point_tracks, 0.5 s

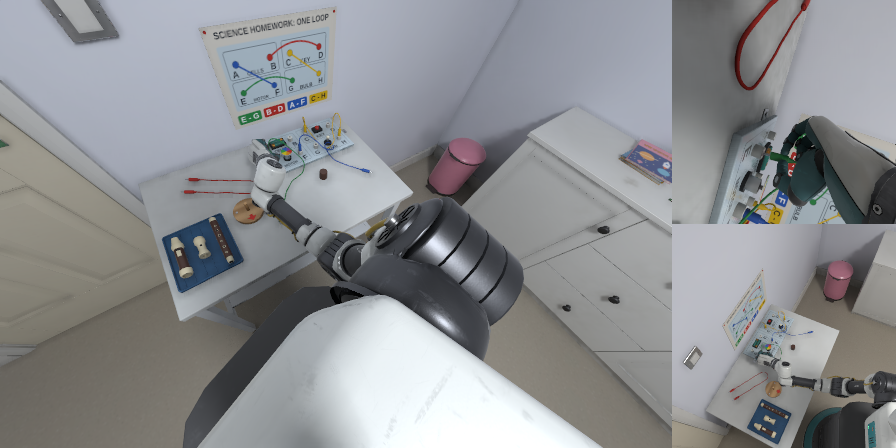R -230 -255 799, 27 -50 82, -94 -32 11, 1, tips 18 34 107, 20 55 108, 6 45 62, -10 43 56, -22 42 51. Base. Head -52 57. Camera 639, 7 -50 -87
0: (251.1, 160.7, 0.701)
1: (273.3, 152.3, 0.798)
2: (268.0, 150.6, 0.800)
3: (0.018, 0.034, 0.107)
4: (0.020, 0.055, 0.108)
5: (0.006, 0.045, 0.062)
6: (-0.010, 0.043, 0.056)
7: (-0.022, 0.042, 0.051)
base: (0.000, 0.000, 0.000)
head: (-0.906, 0.991)

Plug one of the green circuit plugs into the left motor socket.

0: (252.7, 162.9, 0.707)
1: (274.4, 154.2, 0.805)
2: (269.3, 152.7, 0.807)
3: (0.020, 0.044, 0.102)
4: (0.021, 0.045, 0.101)
5: (0.006, 0.045, 0.063)
6: (-0.011, 0.043, 0.056)
7: (-0.021, 0.041, 0.051)
head: (-0.903, 0.991)
